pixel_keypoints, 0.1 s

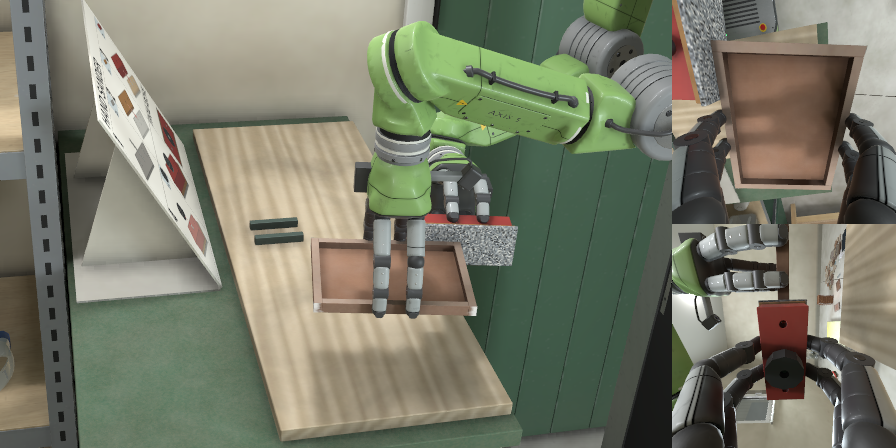R 158 12 1376, 5 52 -85, -6 85 52, 39, tips 18 -27 145, 18 28 146, -18 28 146, -18 -27 145. L 62 52 1287, -6 86 51, 5 51 -86, 126, tips 18 74 146, 18 -70 147, -18 -71 147, -18 74 146. Base. Camera 870, 6 -85 -52

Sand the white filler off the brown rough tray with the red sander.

R640442501659490504654535498t500534484i500453474m500451473r500546475 L565424501562610506549515497t501463505i499564498m499564498r499425496 B500500500
